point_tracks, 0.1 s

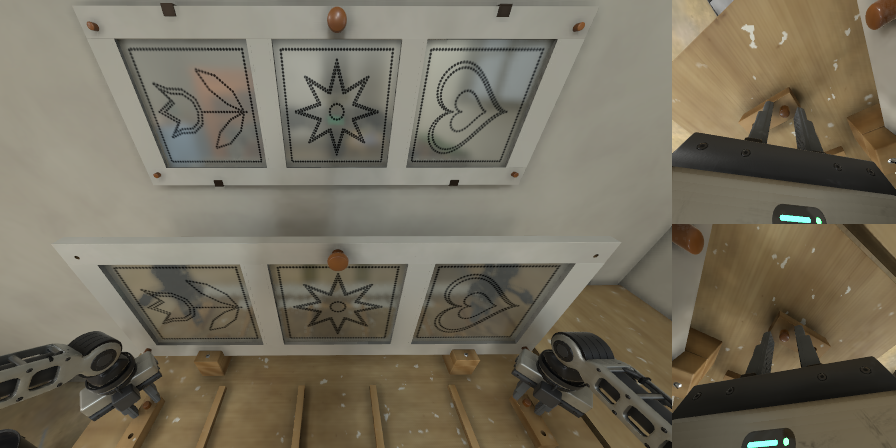R 444 407 516, 0 85 53, 71 37 -60, 30. L -437 410 512, 0 85 52, 71 -37 60, 30. Base. Head 0 32. Camera 1379, 0 -85 -52
0: (554.5, 373.8, 0.453)
1: (514.5, 390.6, 0.531)
2: (541.3, 409.0, 0.501)
10: (116.9, 376.5, 0.449)
11: (156.8, 393.3, 0.527)
12: (129.8, 412.1, 0.496)
base: (0.000, 0.000, 0.000)
head: (0.001, 0.552)

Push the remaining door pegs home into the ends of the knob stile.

0: (554.6, 373.8, 0.453)
1: (522.3, 395.9, 0.522)
2: (533.2, 403.3, 0.510)
10: (116.9, 376.6, 0.449)
11: (149.1, 398.7, 0.518)
12: (138.2, 406.3, 0.505)
